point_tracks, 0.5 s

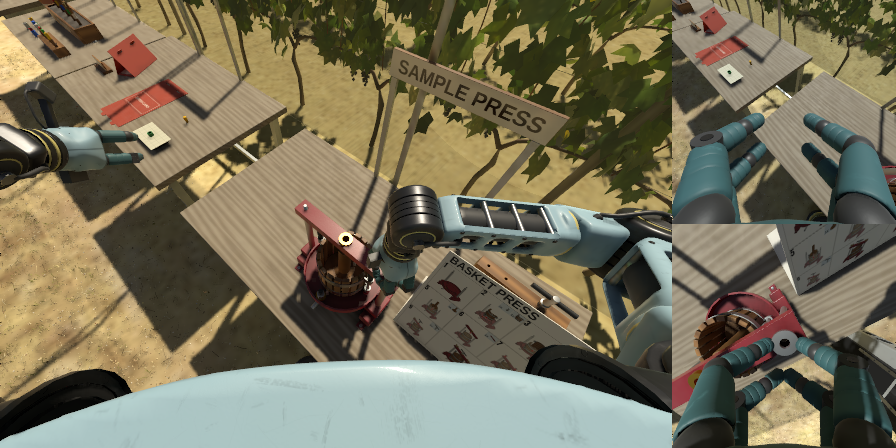R 105 107 530, 0 52 85, 29 82 -50, 21, tips 18 -17 130, 19 20 131, -19 6 127, -19 -7 127. L -420 -148 492, -4 -32 95, 100 -4 3, 40, tips 19 28 131, 19 -28 131, -19 -28 131, -19 28 131. Base. Camera 824, 0 -52 -86
0: (397.5, 249.4, 0.427)
1: (381.6, 265.5, 0.540)
2: (389.2, 283.3, 0.520)
3: (0.018, -0.017, 0.130)
4: (0.019, 0.020, 0.131)
5: (-0.019, 0.006, 0.127)
6: (-0.019, -0.007, 0.127)
10: (56.1, 149.3, 0.378)
11: (133.7, 146.0, 0.492)
12: (102.2, 147.0, 0.491)
13: (0.019, 0.028, 0.131)
14: (0.019, -0.028, 0.131)
15: (-0.019, -0.028, 0.131)
16: (-0.019, 0.028, 0.131)
base: (0.000, 0.000, 0.000)

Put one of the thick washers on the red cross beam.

0: (393.9, 249.3, 0.435)
1: (381.8, 268.8, 0.543)
2: (386.6, 280.0, 0.530)
3: (0.018, -0.008, 0.127)
4: (0.019, 0.003, 0.125)
5: (-0.019, 0.002, 0.124)
6: (-0.019, -0.003, 0.125)
10: (55.9, 149.3, 0.379)
11: (133.5, 146.1, 0.493)
12: (102.0, 147.1, 0.492)
13: (0.019, 0.027, 0.131)
